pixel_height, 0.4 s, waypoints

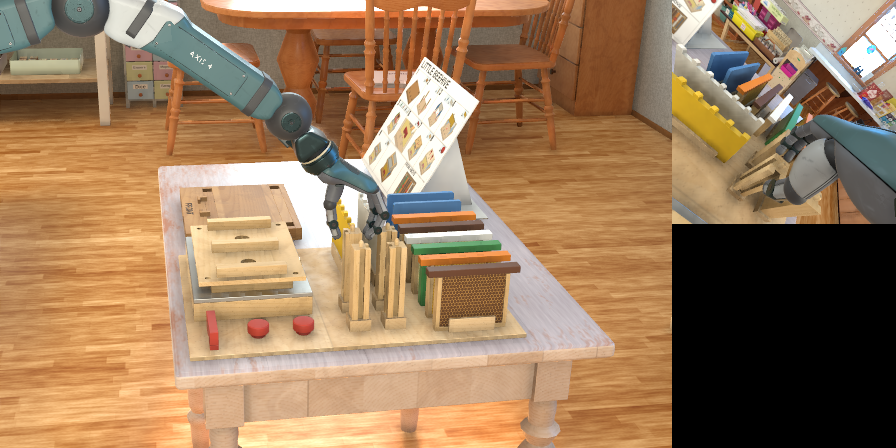R 43 649 1608, 0 100 0, 98 0 18, 38, tips 15 20 125, 24 73 125, 6 73 125. Base. Camera 804, 1 37 93, 100 -2 0

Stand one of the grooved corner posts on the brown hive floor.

R352235144500500500499t500500499i500500500m500500500 B500500500
